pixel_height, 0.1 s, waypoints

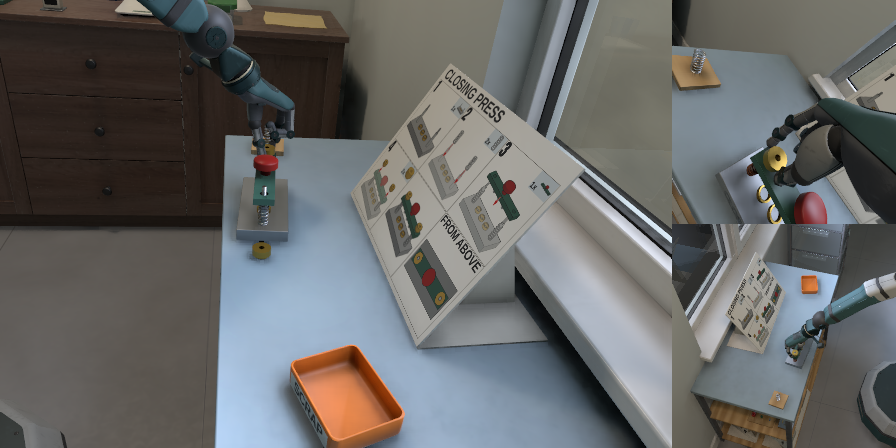R -80 405 924, 0 100 0, 87 0 49, 9, tips 0 28 125, 30 59 126, 7 45 74. Camera 502, 5 51 86, 99 -10 0

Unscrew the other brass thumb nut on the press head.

R268145097501501500510t507492500i492507500m500499499
